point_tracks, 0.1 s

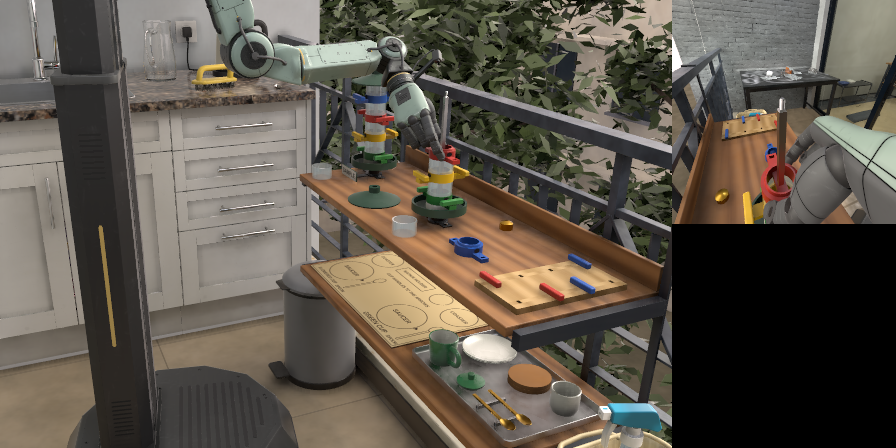R 232 -167 1555, 52 83 19, -22 35 -91, 34, tips 19 20 149, 19 92 150, 8 54 76, -13 51 67. Base. Camera 570, 1 -93 -36
0: (412.6, 101.3, 1.533)
1: (440.6, 145.0, 1.580)
2: (438.6, 151.1, 1.531)
3: (0.019, 0.020, 0.149)
4: (0.019, 0.092, 0.150)
5: (0.008, 0.054, 0.076)
6: (-0.013, 0.051, 0.067)
base: (0.000, 0.000, 0.000)

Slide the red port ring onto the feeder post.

0: (412.7, 101.6, 1.533)
1: (440.6, 145.3, 1.581)
2: (438.6, 151.4, 1.531)
